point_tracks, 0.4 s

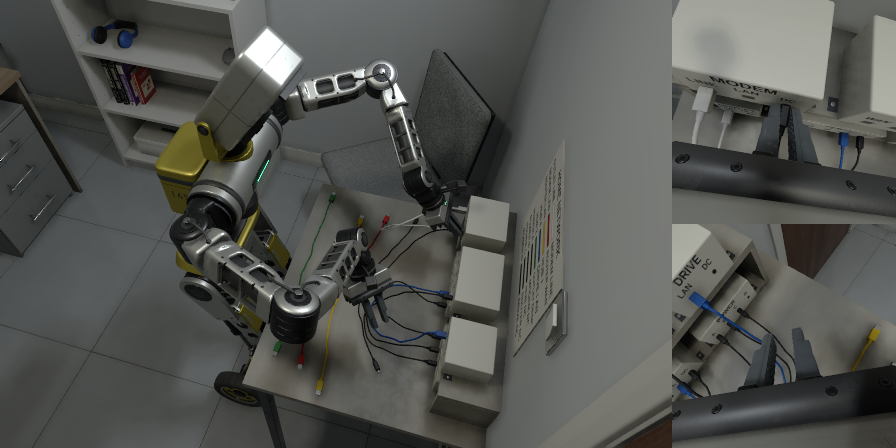R 103 229 1219, 32 91 27, -86 40 -32, 20. L 338 16 1419, 61 61 50, -27 76 -59, 11. Base. Camera 1285, 1 -61 -79
0: (362.5, 274.7, 1.186)
1: (384.9, 315.0, 1.225)
2: (371.1, 322.6, 1.213)
10: (434.1, 201.4, 1.359)
11: (455.5, 233.0, 1.410)
12: (456.9, 224.5, 1.429)
base: (0.000, 0.000, 0.000)

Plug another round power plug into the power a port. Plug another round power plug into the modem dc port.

0: (363.4, 275.4, 1.187)
1: (385.6, 315.6, 1.226)
2: (371.8, 323.3, 1.214)
10: (434.9, 201.8, 1.360)
11: (456.9, 231.7, 1.413)
12: (457.9, 226.2, 1.425)
